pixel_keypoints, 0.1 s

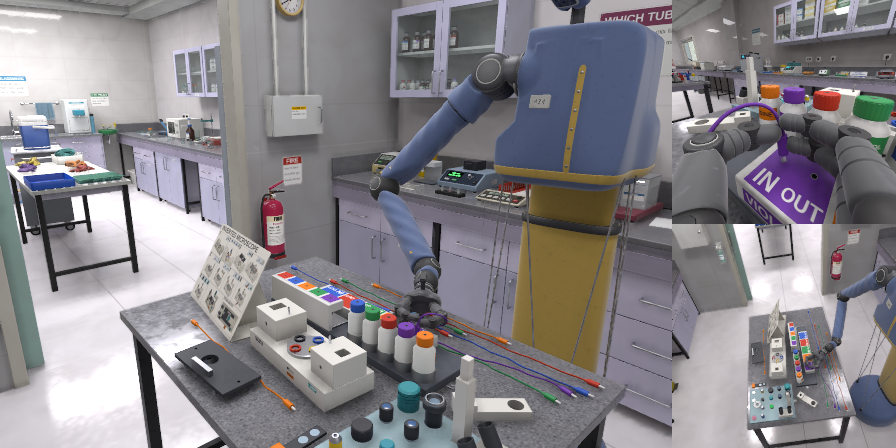R 214 267 1233, -27 31 -91, -96 -2 27, 1, tips 0 -15 158, 15 3 160, -15 14 161. Base. Camera 690, -1 -96 -27

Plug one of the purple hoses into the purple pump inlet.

R583618503581650504576649502t500513492i500490494m500487493 B500500500
